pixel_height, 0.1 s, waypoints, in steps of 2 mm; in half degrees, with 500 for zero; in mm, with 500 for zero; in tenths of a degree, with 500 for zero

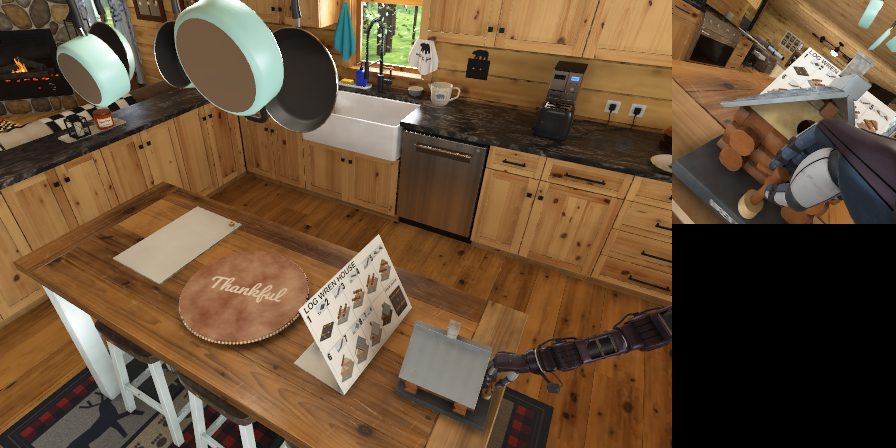R 419 1035 710, -31 95 0, -89 -30 34, 11, tips 13 26 105, 20 49 106, 6 50 106, -8 34 56, -18 33 50. Base. Camera 2043, -1 58 82, 100 1 0

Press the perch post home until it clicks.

R492381504500500500489t501510497i499496498m500499499r500500498l501500498 B500500500
